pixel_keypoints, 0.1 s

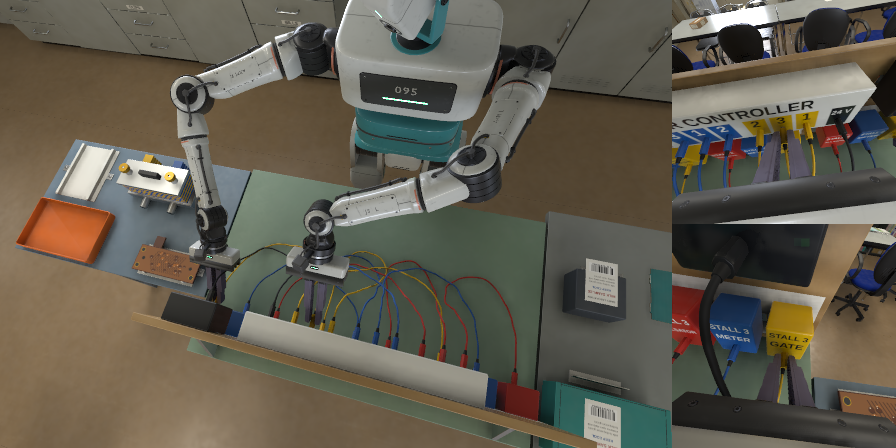R -345 213 1069, -10 89 44, -96 -20 19, 13. L -52 217 860, -9 89 45, -96 -19 19, 13. Base. Camera 1096, -11 -35 -93

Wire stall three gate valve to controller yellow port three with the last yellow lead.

R377563495382616495376614493 L479583494470646490478649493
